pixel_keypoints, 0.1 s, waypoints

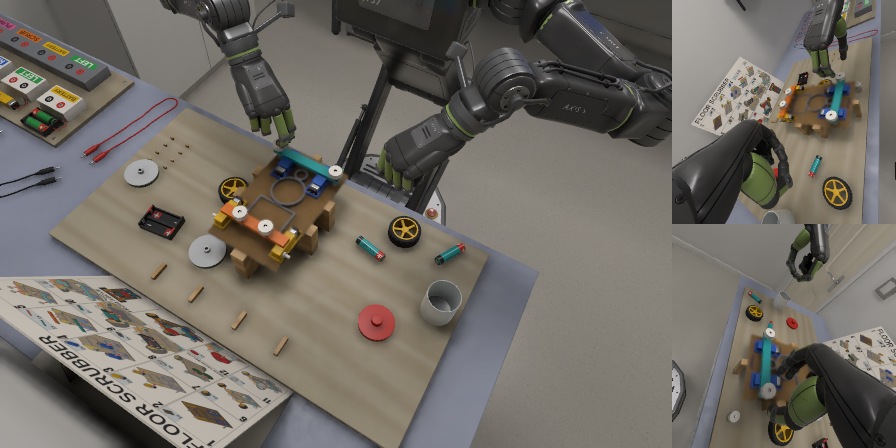R -114 -180 872, -2 53 85, 55 72 -43, 45, tips 15 16 124, 24 76 126, 6 76 125, -10 40 65, -21 39 59. L 109 -72 750, -2 53 85, 97 -20 14, 0, tips 17 -40 106, 20 -51 107, 7 -44 68, -10 -41 60, -22 -40 55. Base. Camera 1639, 2 -53 -85

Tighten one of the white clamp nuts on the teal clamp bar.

R436289511432352505452375514t500505500i500498500m500499500r500500500l500500500 L577357499571431500559436500t501498499i501502499m500500500r500500500l501500500 B500500500
